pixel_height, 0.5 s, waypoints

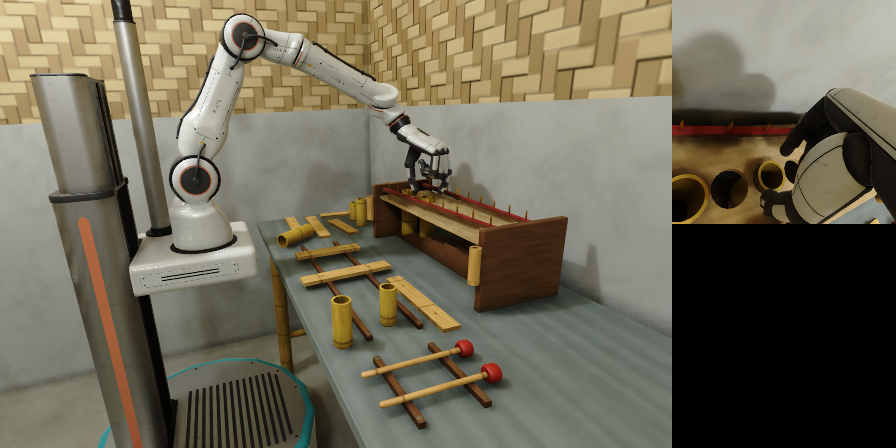R 268 240 1136, 1 100 1, 93 0 -37, 32, tips 21 30 176, 21 104 178, 9 62 105, -14 57 94, -30 55 84. Base. Camera 434, -1 29 96, 100 4 0

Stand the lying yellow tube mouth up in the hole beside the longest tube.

R414170245500500500509t500494500i500506500m500500500r500500500l501500499 B500500500
